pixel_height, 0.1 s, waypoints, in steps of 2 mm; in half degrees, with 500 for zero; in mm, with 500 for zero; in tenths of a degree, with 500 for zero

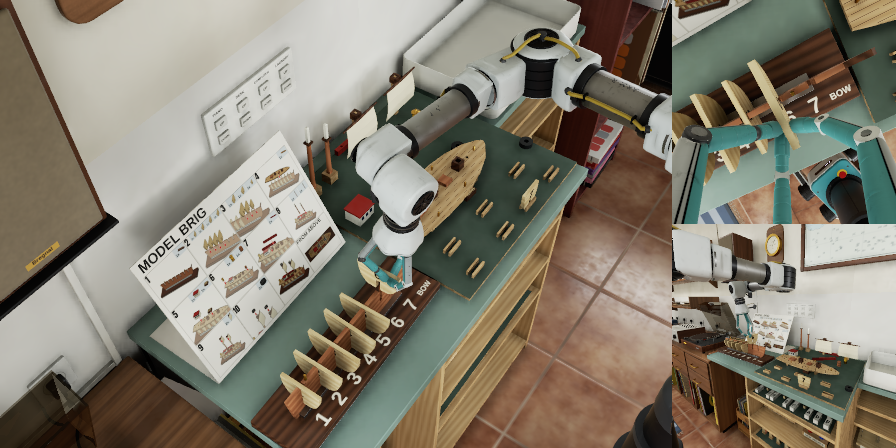R 37 1124 812, -8 99 14, 99 9 -6, 3, tips 0 -7 198, 10 6 200, -5 0 198. Base. Camera 2112, -4 76 64, 100 6 0

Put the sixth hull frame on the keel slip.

R389280489500500500501t500510497i482487492m515496494 B500501500
